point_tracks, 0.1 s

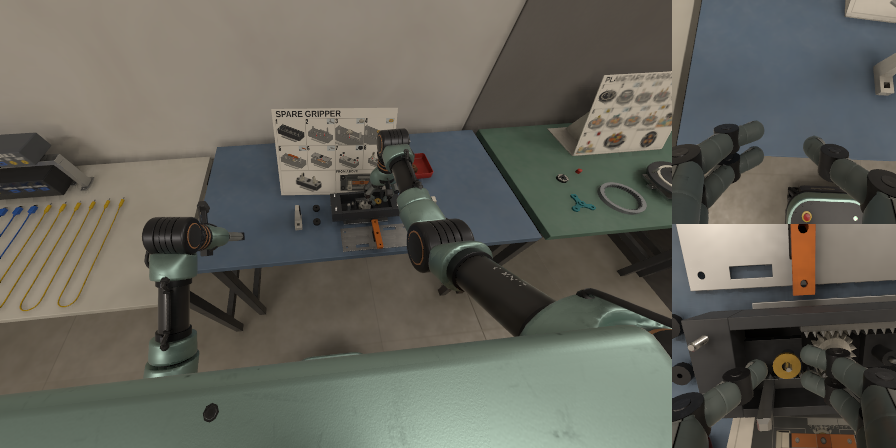R 150 -87 838, 0 54 84, -99 8 -5, 26, tips 0 -22 145, 12 21 146, -12 21 146. L -301 40 668, -5 8 100, 100 -8 5, 31, tips 0 24 145, 12 -24 146, -12 -24 146. Base. Camera 1530, 0 -54 -84
0: (384.2, 172.9, 0.737)
1: (384.9, 197.3, 0.839)
2: (371.7, 198.3, 0.837)
3: (0.000, -0.022, 0.145)
4: (0.012, 0.021, 0.146)
5: (-0.012, 0.021, 0.146)
10: (204.6, 236.5, 0.549)
11: (235.3, 236.8, 0.670)
12: (216.4, 238.3, 0.667)
13: (0.000, 0.024, 0.145)
14: (0.012, -0.024, 0.146)
15: (-0.012, -0.024, 0.146)
base: (0.000, 0.000, 0.000)

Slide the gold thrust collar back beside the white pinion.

0: (383.5, 174.5, 0.744)
1: (384.4, 198.4, 0.846)
2: (371.3, 199.7, 0.843)
3: (0.000, -0.023, 0.145)
10: (204.6, 236.5, 0.549)
11: (235.3, 236.8, 0.670)
12: (216.2, 238.4, 0.667)
